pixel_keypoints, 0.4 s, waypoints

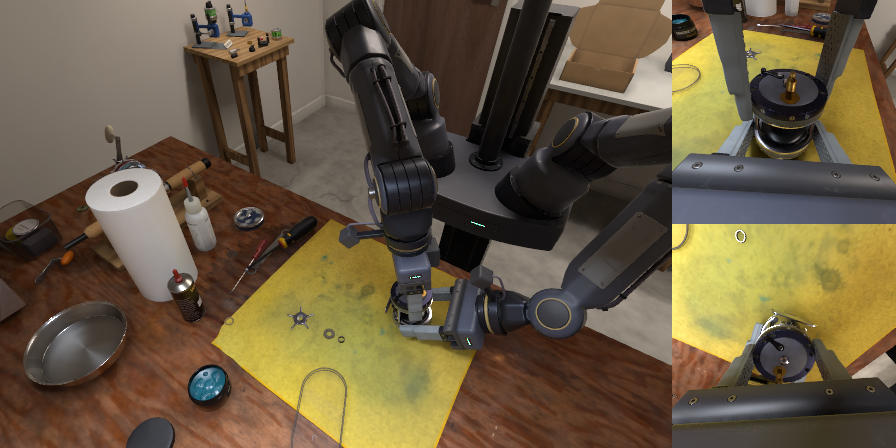R 127 122 635, 16 77 62, -3 -62 78, 69. L 138 158 663, -79 14 59, 40 -62 68, 69. Base. Camera 594, 0 -73 -69

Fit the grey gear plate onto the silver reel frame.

R570529500579645488568571511 L646632501582607496570659506 B500500500
